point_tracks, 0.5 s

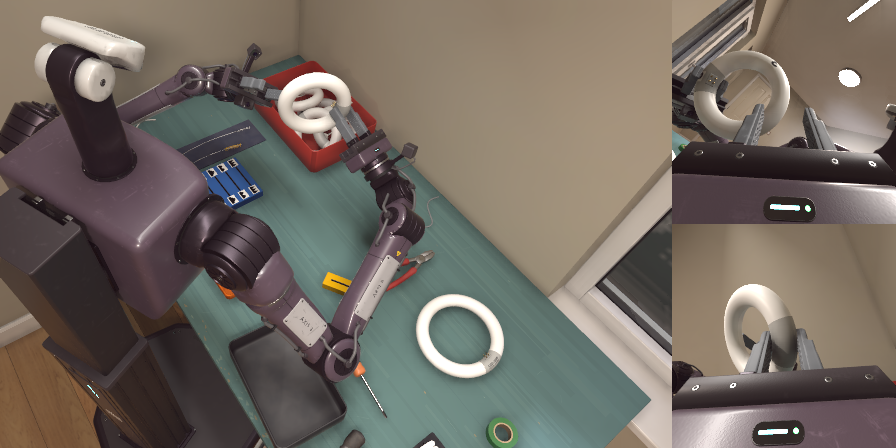R 11 -232 1098, -54 -84 -6, 57 -42 70, 30. L -131 -272 1082, 59 25 -76, -73 -22 -64, 48. Base. Camera 1134, 8 -58 -81
0: (371.9, 159.6, 1.105)
1: (333.6, 113.7, 1.080)
2: (347.2, 107.1, 1.115)
10: (243.2, 86.0, 1.174)
11: (256.7, 82.7, 1.060)
12: (283.7, 95.6, 1.104)
base: (0.000, 0.000, 0.000)

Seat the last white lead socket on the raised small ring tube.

0: (371.2, 159.4, 1.104)
1: (337.1, 111.4, 1.090)
2: (342.6, 108.8, 1.104)
10: (192.8, 74.5, 1.184)
11: (219.6, 79.3, 1.094)
12: (240.9, 90.5, 1.152)
